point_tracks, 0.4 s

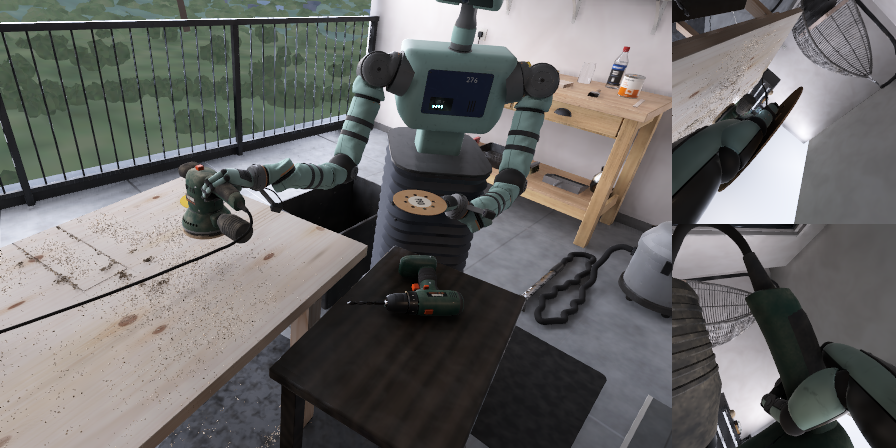R -299 -67 1003, -87 49 -5, -19 -42 -89, 0, tips 20 32 101, 17 40 102, 5 35 99. L 211 -98 1011, -37 -73 -57, 88 -48 5, 25, tips 46 -87 63, 23 -121 81, 3 -129 86. Camera 1434, 7 -86 -51
0: (250.3, 168.2, 1.008)
1: (206.0, 195.8, 1.012)
2: (202.1, 191.7, 0.994)
3: (0.020, 0.032, 0.101)
4: (0.017, 0.040, 0.102)
5: (0.005, 0.035, 0.099)
10: (439.1, 218.9, 1.080)
11: (435.4, 175.9, 1.012)
12: (418.5, 185.1, 1.010)
13: (0.046, -0.087, 0.063)
14: (0.023, -0.121, 0.081)
15: (0.003, -0.129, 0.086)

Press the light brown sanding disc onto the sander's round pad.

0: (268.0, 138.1, 0.975)
1: (222.6, 168.3, 0.971)
2: (219.2, 163.6, 0.953)
3: (0.013, 0.058, 0.088)
4: (0.015, 0.020, 0.090)
5: (0.004, 0.034, 0.098)
10: (436.9, 219.0, 1.078)
11: (433.0, 176.0, 1.010)
12: (416.3, 185.4, 1.007)
13: (0.046, -0.088, 0.063)
